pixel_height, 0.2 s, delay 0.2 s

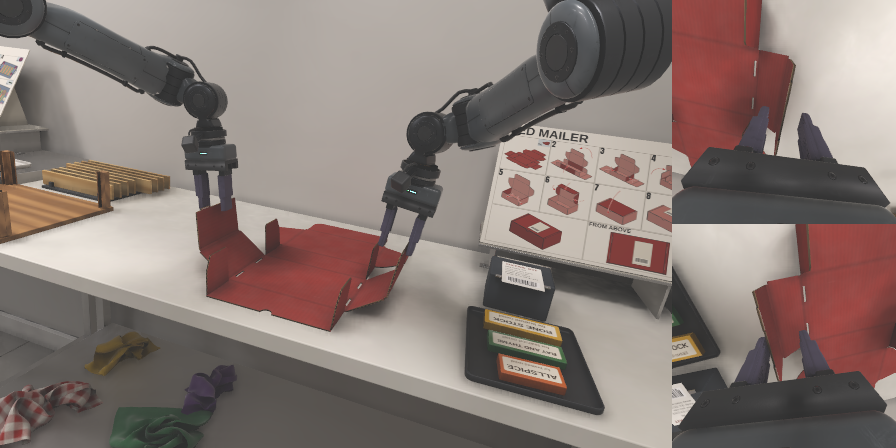R 146 273 769, -12 99 4, -94 -13 32, 43. L -224 272 893, 13 99 -4, -94 14 32, 42. Base. Camera 398, 3 31 95, 99 -11 0

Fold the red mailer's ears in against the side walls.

R398231156513501499490 L218187155496500498491 B500500500
